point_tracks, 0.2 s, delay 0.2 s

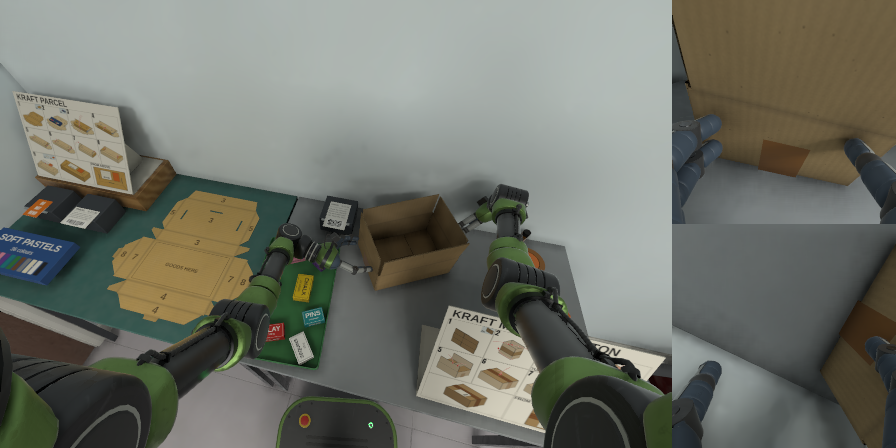R 444 10 1014, -36 45 82, -77 34 -53, 126, tips 0 -63 150, 12 74 147, -12 92 137. L 78 96 929, 89 1 45, 32 69 -65, 102, tips 0 60 146, 12 -59 147, -12 -59 147. Base. Camera 888, 0 -59 -81
0: (490.1, 209.1, 0.916)
1: (473.6, 218.9, 1.053)
2: (450.9, 233.6, 0.975)
3: (0.000, -0.063, 0.150)
4: (0.012, 0.074, 0.147)
5: (-0.012, 0.092, 0.137)
10: (325.3, 254.8, 0.875)
11: (366.9, 268.3, 0.890)
12: (352.4, 239.4, 0.969)
13: (0.000, 0.060, 0.146)
14: (0.012, -0.059, 0.147)
15: (-0.012, -0.059, 0.147)
base: (0.000, 0.000, 0.000)

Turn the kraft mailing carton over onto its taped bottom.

0: (491.2, 206.8, 0.919)
1: (474.5, 215.9, 1.057)
2: (452.3, 231.5, 0.980)
3: (0.000, -0.103, 0.127)
4: (0.012, 0.074, 0.146)
5: (-0.012, 0.078, 0.145)
10: (325.6, 254.7, 0.877)
11: (367.5, 268.5, 0.891)
12: (352.1, 238.8, 0.973)
13: (0.000, 0.063, 0.145)
14: (0.012, -0.061, 0.147)
15: (-0.012, -0.060, 0.146)
